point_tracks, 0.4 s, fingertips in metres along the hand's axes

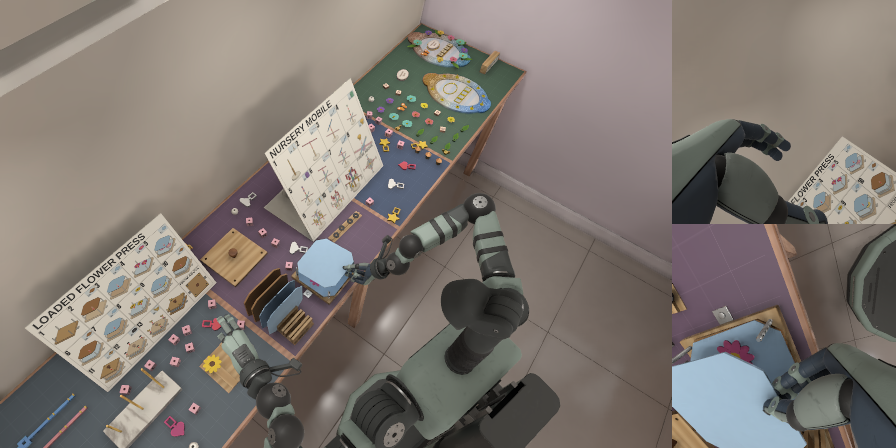R 34 145 1458, -94 -14 31, 14 66 74, 0, tips 12 35 104, 19 44 105, 5 45 105, -8 36 47. L -239 251 1041, -47 -10 88, 41 85 32, 63, tips 13 -2 105, 20 -77 105, 5 -77 105, -8 -34 55. Base. Camera 1407, 4 -53 -84
0: (381.6, 274.5, 1.421)
1: (345.1, 266.1, 1.451)
2: (345.8, 269.7, 1.466)
3 thumb: (0.012, 0.035, 0.104)
4 index: (0.019, 0.044, 0.105)
5 middle: (0.005, 0.045, 0.105)
6 ring: (-0.008, 0.036, 0.047)
10: (246.9, 350.0, 0.936)
11: (239.9, 345.6, 1.054)
12: (222.4, 317.7, 1.028)
13 thumb: (0.013, -0.002, 0.105)
14 index: (0.020, -0.077, 0.105)
15 middle: (0.005, -0.077, 0.105)
16 ring: (-0.008, -0.034, 0.055)
base: (0.000, 0.000, 0.000)

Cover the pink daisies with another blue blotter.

0: (379.9, 277.2, 1.435)
1: (344.1, 269.0, 1.470)
2: (345.0, 272.8, 1.484)
3 thumb: (0.016, 0.054, 0.096)
4 index: (0.017, 0.033, 0.101)
5 middle: (0.004, 0.037, 0.100)
6 ring: (-0.008, 0.035, 0.047)
10: (246.8, 350.0, 0.936)
11: (239.9, 345.6, 1.054)
12: (222.3, 317.7, 1.028)
13 thumb: (0.013, -0.002, 0.104)
15 middle: (0.005, -0.077, 0.106)
